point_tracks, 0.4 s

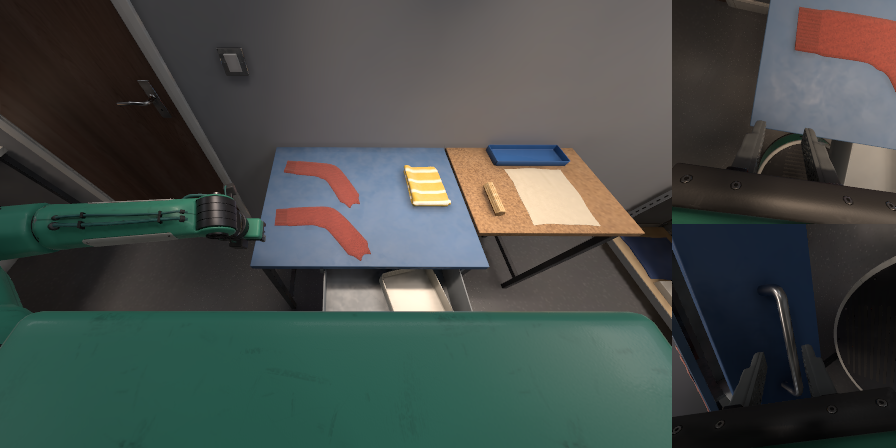R 207 494 629, 0 -29 96, -1 96 29, 39. L -237 40 649, 0 27 96, 100 0 0, 40. Base. Head 0 57. Camera 907, 0 -54 -84
0: (425.3, 453.7, 0.514)
1: (409.7, 391.4, 0.620)
2: (407.5, 406.7, 0.637)
10: (235.2, 226.6, 0.533)
11: (263.3, 236.9, 0.649)
12: (242.8, 237.0, 0.649)
base: (0.000, 0.000, 0.000)
head: (0.001, 0.999)

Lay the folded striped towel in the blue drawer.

0: (461.0, 450.8, 0.460)
1: (436.5, 384.7, 0.570)
2: (433.7, 402.9, 0.584)
10: (235.2, 226.7, 0.533)
11: (263.4, 237.0, 0.648)
12: (242.8, 237.1, 0.648)
